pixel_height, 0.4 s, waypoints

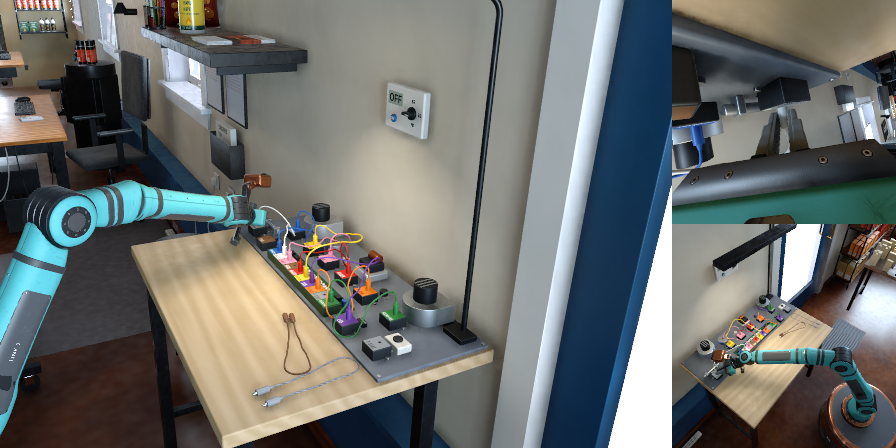R -242 744 1836, 19 48 86, -98 0 22, 13. Camera 802, 1 38 93, 100 -2 0

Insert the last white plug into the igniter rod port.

R257219059500500500515
